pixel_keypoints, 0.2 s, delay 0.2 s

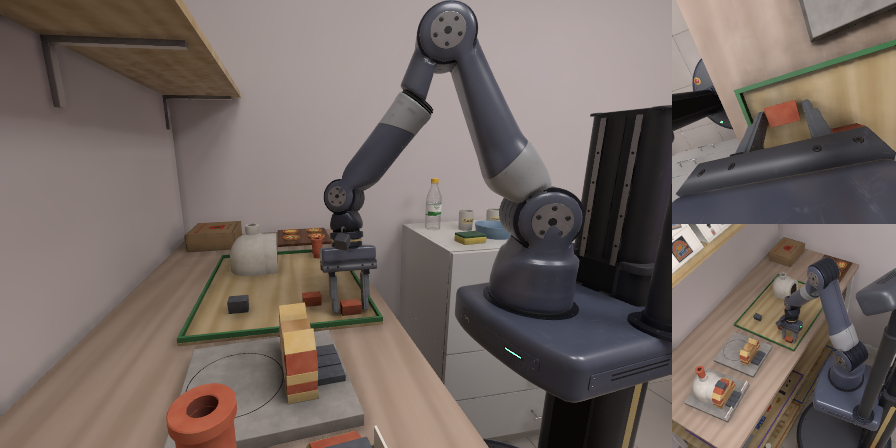R 29 168 670, 5 100 0, -98 5 -17, 52. Base. Camera 335, -1 -98 -22

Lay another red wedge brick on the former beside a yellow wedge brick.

R510533500526617498500621502 B500500500
